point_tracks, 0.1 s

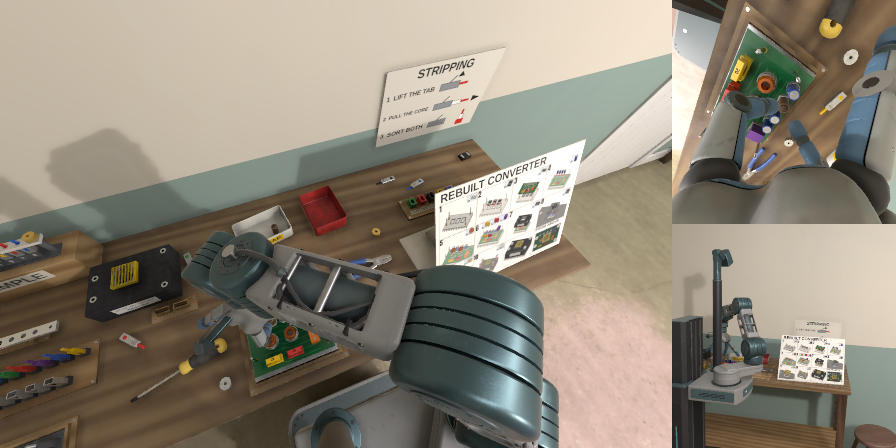R -149 194 571, 0 53 85, -17 -84 52, 26, tips 0 -23 157, 124 0 138, 0 23 157, -124 0 138. Base. Head 70 58. Camera 696, 0 -53 -85
0: (249.8, 297.4, 0.469)
1: (265.4, 325.5, 0.559)
2: (264.7, 303.4, 0.583)
3: (0.000, -0.023, 0.157)
4: (0.124, 0.000, 0.138)
5: (0.000, 0.023, 0.157)
6: (-0.124, 0.000, 0.138)
base: (0.000, 0.000, 0.000)
head: (1.220, 1.012)

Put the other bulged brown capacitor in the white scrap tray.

0: (252.9, 300.7, 0.487)
1: (267.4, 327.4, 0.576)
2: (266.7, 305.7, 0.601)
3: (0.000, -0.022, 0.157)
5: (0.000, 0.023, 0.158)
6: (-0.123, 0.000, 0.138)
head: (1.219, 1.012)
